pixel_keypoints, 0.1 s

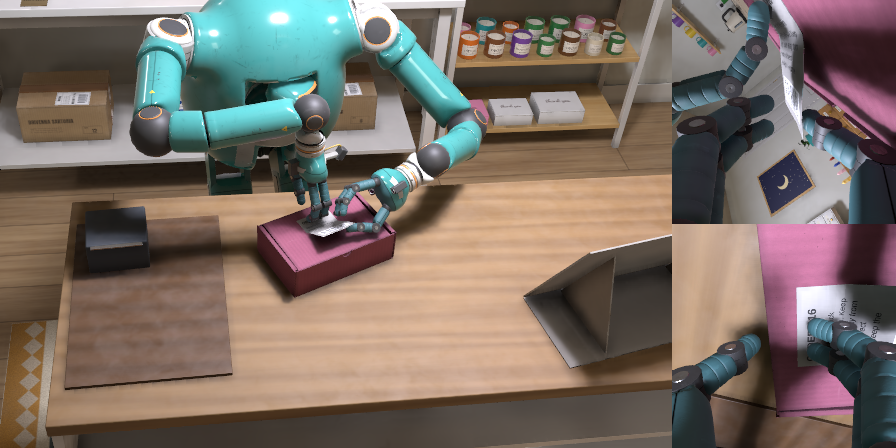R -58 -37 1960, -4 75 66, 53 58 -62, 38, tips 0 -28 145, 12 27 147, -12 27 147. L 22 -13 1898, -78 51 -37, 48 86 20, 20, tips 0 22 145, 12 -16 147, -12 -16 147. Base. Camera 1373, 5 -74 -67

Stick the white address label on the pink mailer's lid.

R473407501463462502480488500t500500500i500503501m500504501 L555445500515500499506479500t500498500i500500500m500500500
